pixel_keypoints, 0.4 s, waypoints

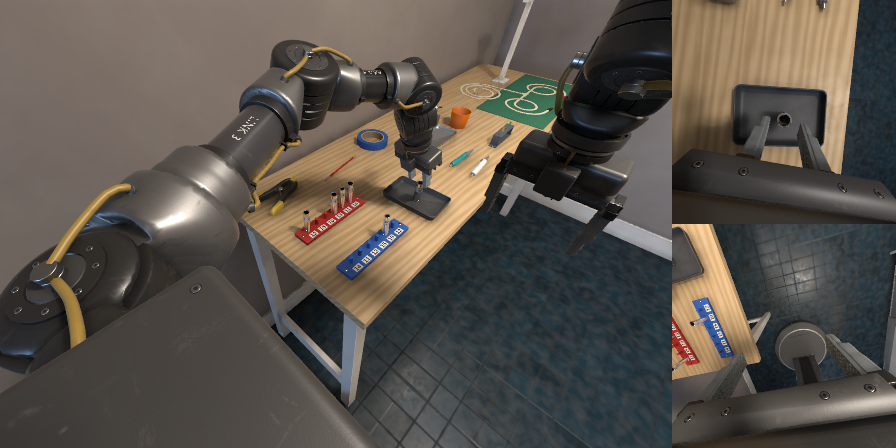R 279 -1 431, 0 70 71, 72 50 -49, 110. L 224 -123 804, 27 51 82, 62 56 -55, 39. Camera 573, 0 -70 -71

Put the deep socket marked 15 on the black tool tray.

R738389498647467499740533498 L577348378590415391571398396
